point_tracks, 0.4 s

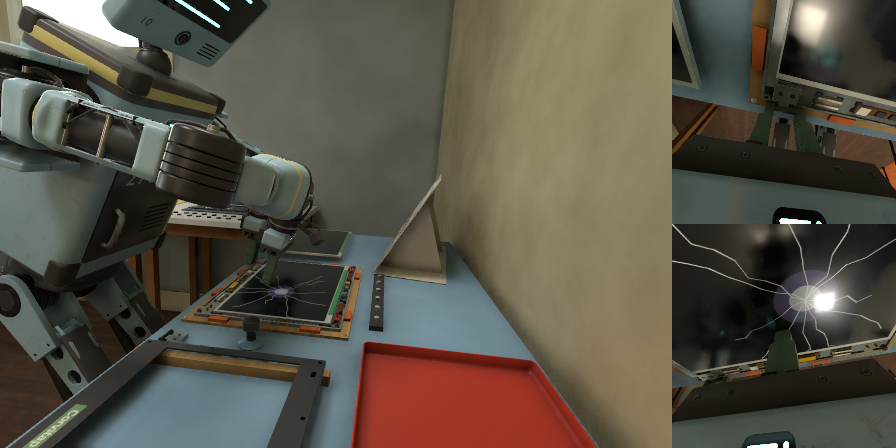R -155 123 822, -31 93 21, -12 18 -97, 0. L -232 93 995, -25 94 22, -13 19 -97, 29. Base. Camera 311, 5 -98 -19
0: (281.1, 228.5, 0.796)
1: (267.8, 276.0, 0.832)
2: (265.1, 278.9, 0.812)
10: (259.5, 215.5, 0.969)
11: (247.1, 259.4, 0.971)
12: (253.5, 254.4, 1.019)
base: (0.000, 0.000, 0.000)

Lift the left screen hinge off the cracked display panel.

0: (281.2, 233.5, 0.797)
1: (268.0, 280.7, 0.833)
2: (265.2, 283.8, 0.813)
10: (260.2, 209.8, 0.966)
11: (249.7, 252.4, 0.982)
12: (252.3, 250.5, 1.002)
